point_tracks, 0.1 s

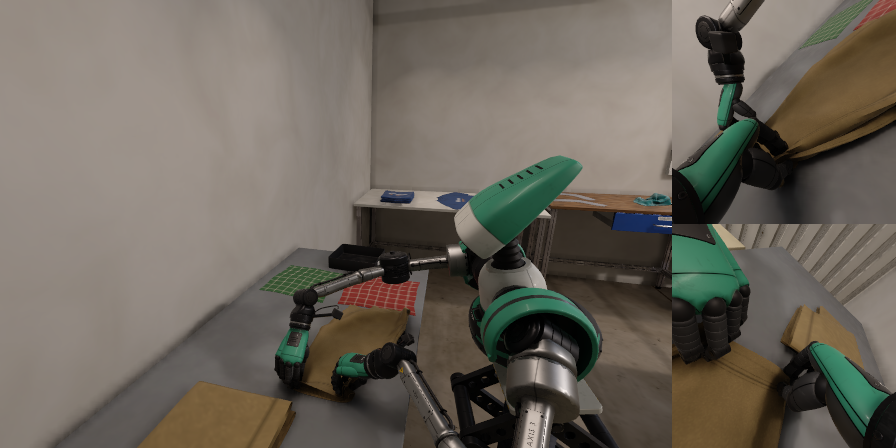R -100 426 898, 2 96 27, -29 27 -92, 0, tips 14 45 121, 16 59 126, 4 58 125, -12 52 122, -28 54 109. L 35 430 880, -16 90 41, 78 37 -51, 2, tips 15 -41 122, 20 -58 125, 4 -59 125, -13 -54 123, -28 -55 109. Base. Camera 681, -1 -96 -29
0: (295.8, 341.8, 0.865)
1: (299.4, 377.4, 0.907)
2: (296.5, 382.6, 0.889)
3: (0.014, 0.045, 0.121)
4: (0.016, 0.059, 0.126)
5: (0.004, 0.058, 0.125)
6: (-0.012, 0.052, 0.122)
7: (-0.028, 0.054, 0.109)
10: (356.8, 351.4, 0.831)
11: (351.7, 387.5, 0.874)
12: (345.0, 382.3, 0.885)
13: (0.015, -0.041, 0.122)
14: (0.020, -0.058, 0.125)
15: (0.004, -0.059, 0.125)
16: (-0.013, -0.054, 0.123)
17: (-0.028, -0.055, 0.109)
base: (0.000, 0.000, 0.000)

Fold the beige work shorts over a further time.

0: (295.5, 342.3, 0.866)
1: (299.2, 377.9, 0.908)
2: (296.2, 383.1, 0.889)
3: (0.019, 0.068, 0.109)
4: (0.019, 0.038, 0.117)
5: (0.005, 0.049, 0.121)
10: (356.4, 352.4, 0.831)
11: (351.2, 388.3, 0.875)
12: (345.2, 383.7, 0.885)
13: (0.019, -0.068, 0.108)
14: (0.020, -0.039, 0.117)
15: (0.005, -0.048, 0.121)
16: (-0.013, -0.052, 0.122)
17: (-0.028, -0.053, 0.109)
